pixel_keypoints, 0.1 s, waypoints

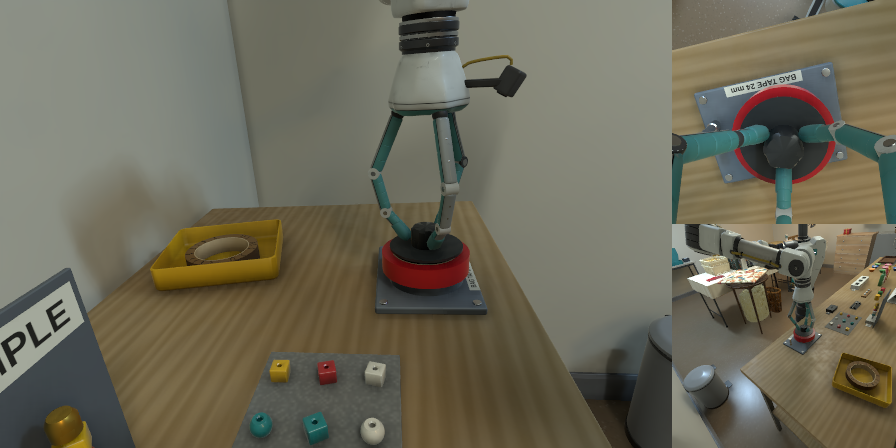R 110 11 487, 7 92 37, -77 29 -57, 32, tips 0 -22 199, 19 11 199, -20 12 199. Base. Camera 270, -8 -93 -37

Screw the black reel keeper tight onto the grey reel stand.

R589364502589499521587526479t500499500i501501500m499502500 B500501500
